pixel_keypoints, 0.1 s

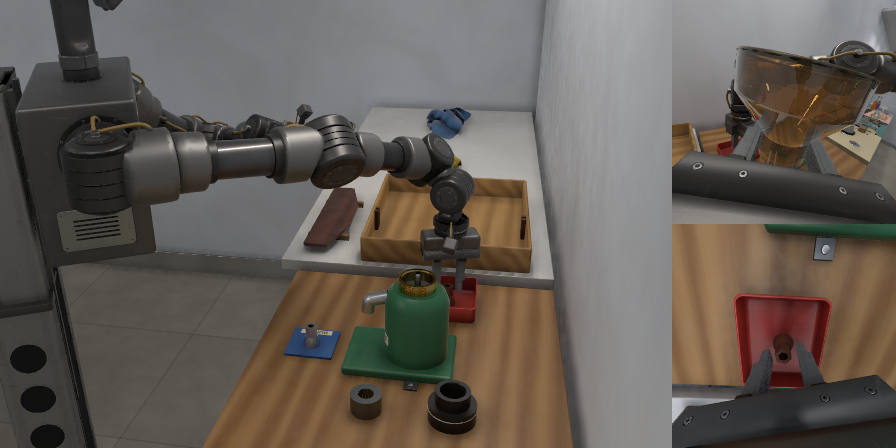R 227 126 1466, 2 91 42, -100 5 -6, 33. L -2 -120 1470, 59 32 -74, -81 26 -53, 50. Base. Camera 1553, -2 -91 -42

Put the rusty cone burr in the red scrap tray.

R614507497624585497598587497 L465389500486416502509407498 B500500500
